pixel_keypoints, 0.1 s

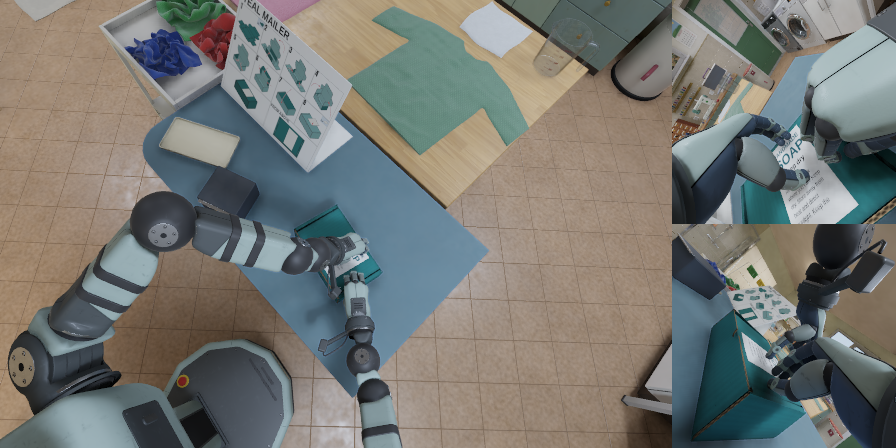R 31 143 875, -8 -28 96, 0 -96 -28, 3, tips 13 31 105, 18 47 105, 3 47 105, -10 48 102. L 37 81 893, -4 32 95, -85 48 -20, 45, tips 13 -10 104, 20 -68 105, 6 -69 106, -8 -34 55. Base. Camera 1814, 6 -33 -94

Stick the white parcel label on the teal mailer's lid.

R517621505511593506511576503t498492501i500500500m500500500r500500500 L520536511506561510525545508t500500500i500501500m500501500r500500500 B500500500
